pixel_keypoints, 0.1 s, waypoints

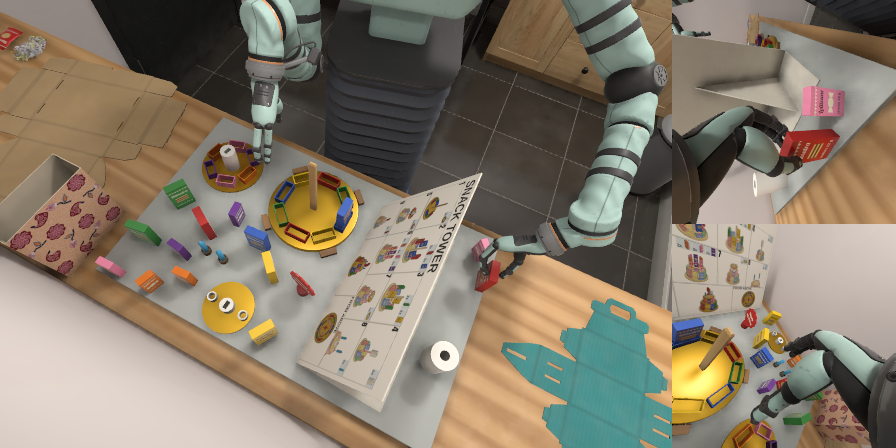R -124 -165 716, -5 43 90, -20 88 -43, 81, tips 13 -10 103, 18 89 104, 3 90 105. L 337 100 788, -21 80 57, 94 32 -11, 22, tips 13 -22 105, 20 -58 105, 5 -55 105. Base. Camera 825, 4 -43 -90

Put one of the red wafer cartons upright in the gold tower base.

R427301500 L682503509662573509647565508t500496500i500504501m500505500 B500500500
